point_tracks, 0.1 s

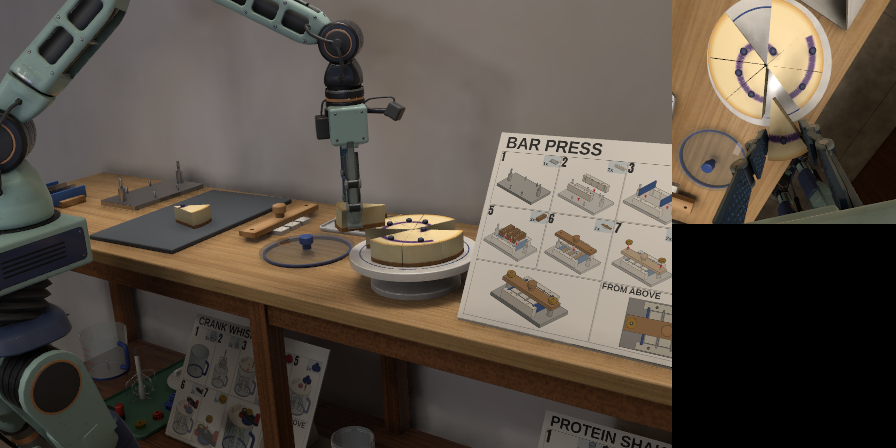R 28 -23 1419, 7 95 29, 8 29 -95, 48. Base. Camera 538, -8 -95 -29
0: (346.9, 139.2, 1.384)
1: (349.8, 203.8, 1.452)
2: (354.0, 214.9, 1.386)
base: (0.000, 0.000, 0.000)

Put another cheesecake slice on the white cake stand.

0: (347.7, 142.2, 1.385)
1: (350.6, 206.7, 1.453)
2: (354.8, 217.7, 1.388)
